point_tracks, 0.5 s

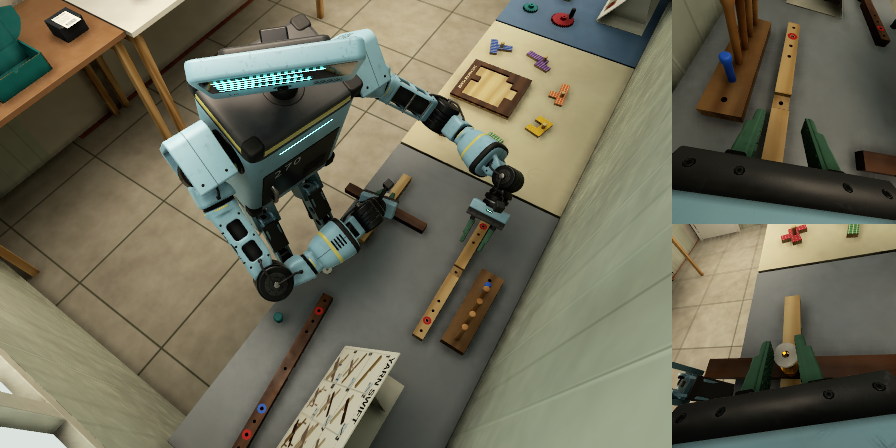R 161 -93 1386, 36 -35 87, 91 34 -24, 27. L 401 55 1286, -42 87 24, -82 -48 32, 46. Base. Camera 1240, -4 -50 -86
0: (375.0, 205.6, 1.282)
1: (378.6, 191.3, 1.392)
2: (392.5, 196.1, 1.380)
10: (491.4, 205.7, 1.257)
11: (460.7, 236.2, 1.297)
12: (481.1, 247.2, 1.275)
base: (0.000, 0.000, 0.000)

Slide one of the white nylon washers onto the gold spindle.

0: (374.8, 207.9, 1.293)
1: (379.1, 193.8, 1.402)
2: (391.5, 198.1, 1.391)
10: (491.3, 205.7, 1.257)
11: (460.6, 236.2, 1.297)
12: (481.0, 247.2, 1.275)
